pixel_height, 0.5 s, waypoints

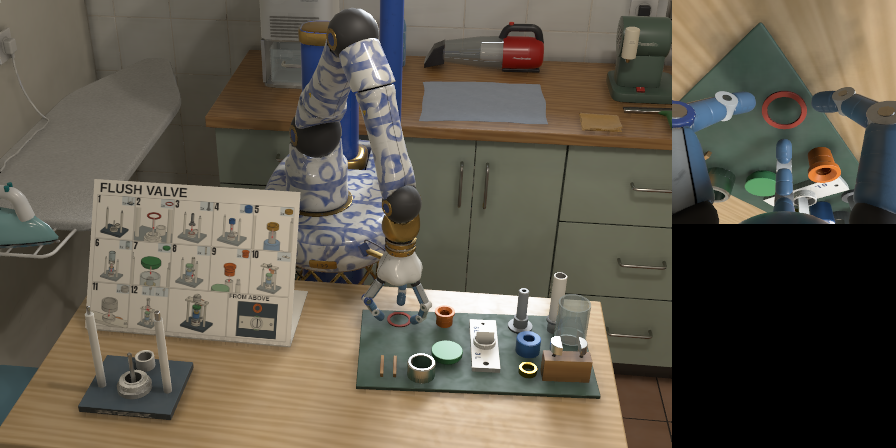R 113 1077 1477, 0 100 -1, 94 0 33, 60, tips 0 -38 139, 33 19 139, -33 19 140. Base. Camera 1102, -1 51 86, 100 1 0

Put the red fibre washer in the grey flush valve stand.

R398317014500500500501t500500500i500500500m500500500 B500500500
